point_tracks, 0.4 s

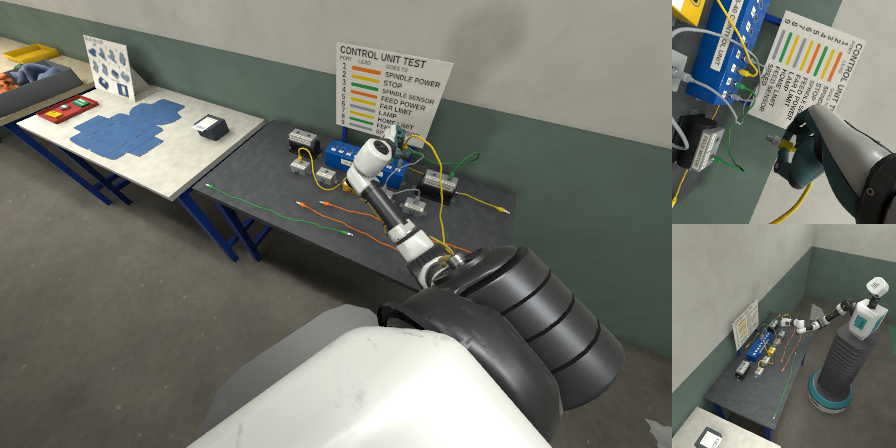R 227 -239 715, 89 -2 46, -30 -77 55, 3, tips 17 34 106, 18 59 108, 6 46 62, -10 43 55, -22 42 50. Base. Head -33 55. Camera 730, 0 -57 -82
0: (376.0, 142.4, 0.659)
1: (407.9, 150.2, 0.708)
2: (404.4, 146.0, 0.721)
3: (0.017, 0.034, 0.106)
4: (0.018, 0.059, 0.108)
5: (0.006, 0.046, 0.062)
6: (-0.010, 0.043, 0.055)
7: (-0.022, 0.042, 0.050)
base: (0.000, 0.000, 0.000)
head: (-0.576, 0.959)

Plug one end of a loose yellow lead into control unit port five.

0: (376.4, 142.4, 0.658)
1: (408.0, 150.1, 0.708)
2: (405.0, 146.4, 0.719)
3: (0.019, 0.046, 0.100)
4: (0.021, 0.046, 0.101)
5: (0.007, 0.046, 0.062)
7: (-0.021, 0.042, 0.051)
base: (0.002, 0.000, 0.000)
